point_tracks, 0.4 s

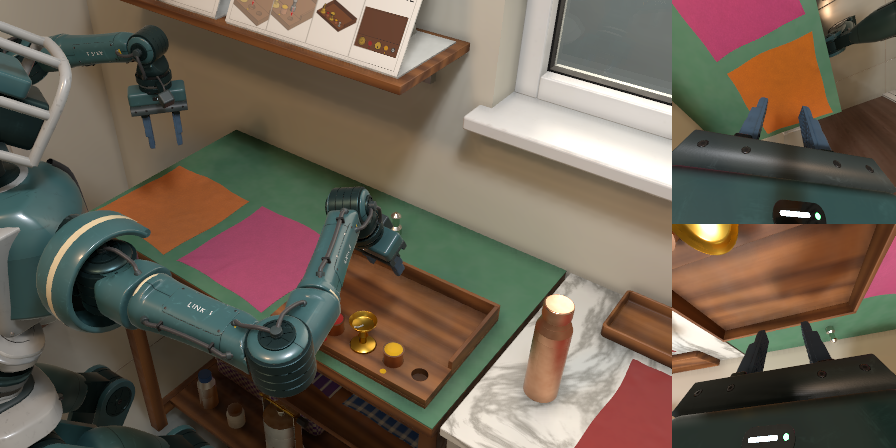R 90 69 1335, 33 46 82, -78 -36 51, 47. L -354 -175 1530, 2 80 60, -97 15 -16, 44. Base. Camera 983, -2 -80 -60
0: (364.9, 231.2, 1.236)
1: (399.6, 268.5, 1.318)
2: (369.7, 254.3, 1.352)
10: (154.8, 86.2, 1.457)
11: (148.8, 140.8, 1.525)
12: (180.3, 136.7, 1.535)
base: (0.000, 0.000, 0.000)

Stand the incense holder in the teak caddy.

0: (354.1, 196.2, 1.321)
1: (390.9, 239.9, 1.385)
2: (369.1, 221.9, 1.432)
10: (154.8, 86.1, 1.458)
11: (148.8, 140.8, 1.525)
12: (180.2, 136.7, 1.535)
